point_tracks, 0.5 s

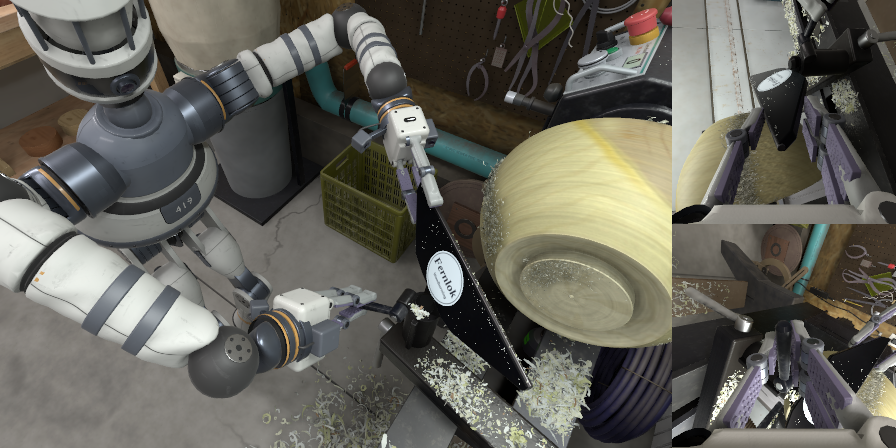R 31 116 572, 62 -10 78, 9 -98 -19, 13. L 137 -32 577, 22 90 -37, -2 38 92, 42. Camera 1459, -4 -64 -77
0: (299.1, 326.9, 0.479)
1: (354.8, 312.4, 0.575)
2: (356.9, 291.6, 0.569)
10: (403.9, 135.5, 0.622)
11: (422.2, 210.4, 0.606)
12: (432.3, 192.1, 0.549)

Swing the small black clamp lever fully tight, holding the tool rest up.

0: (300.2, 324.7, 0.478)
1: (355.9, 306.8, 0.574)
2: (357.5, 293.7, 0.569)
10: (406.7, 115.0, 0.591)
11: (427.6, 190.9, 0.567)
12: (437.1, 171.1, 0.518)
